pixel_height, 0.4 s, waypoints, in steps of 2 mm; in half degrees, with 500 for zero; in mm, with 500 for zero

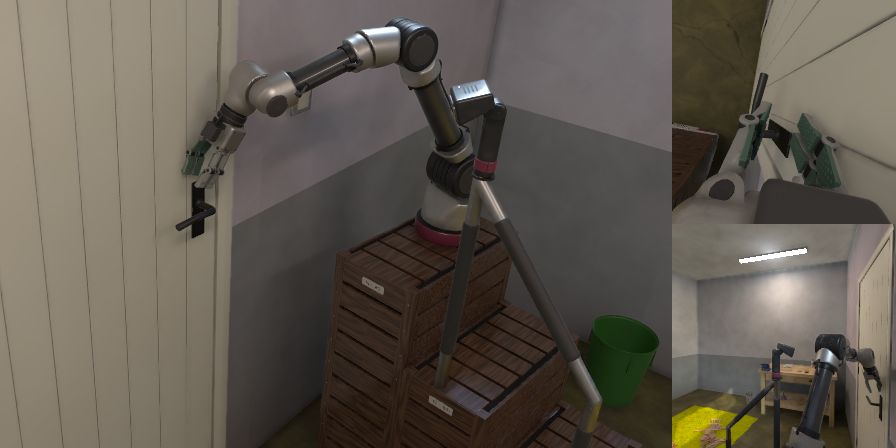R -247 766 1616, -45 88 -13, -72 -27 64, 43. Camera 1882, 4 47 88, 100 -9 0

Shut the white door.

R194171558500499500502
